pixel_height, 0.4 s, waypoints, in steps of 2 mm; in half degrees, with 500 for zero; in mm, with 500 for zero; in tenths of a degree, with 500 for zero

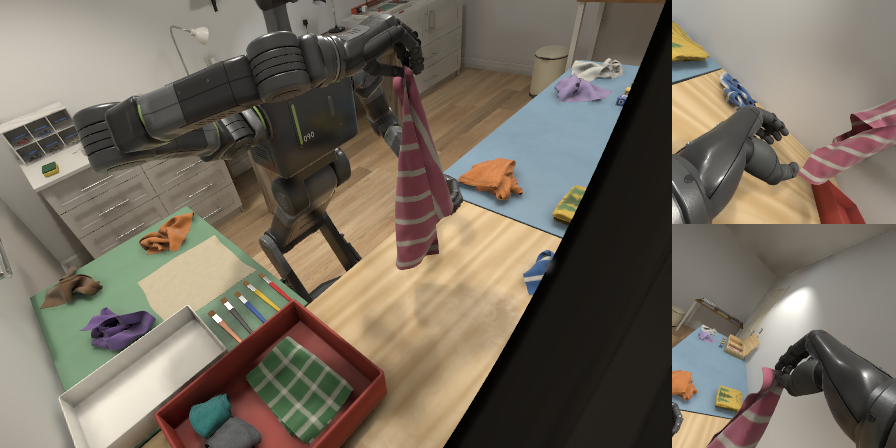R 71 225 633, 60 72 35, 62 -69 37, 0, tips 15 40 124, 21 55 126, 4 56 126, -13 49 122, -28 51 110. L 158 651 814, -39 0 -92, -92 0 39, 45, tips 15 -17 124, 21 -77 126, 4 -77 126, -12 -77 122, -27 -79 109. Base. Camera 1619, -11 64 76, 99 17 0

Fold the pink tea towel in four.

R402062700499482501500t501513495i499489496m500495497r500501500l500500500 L436207474500503500499t500500500i500500500m500500500r500500500l500500500 B500500500
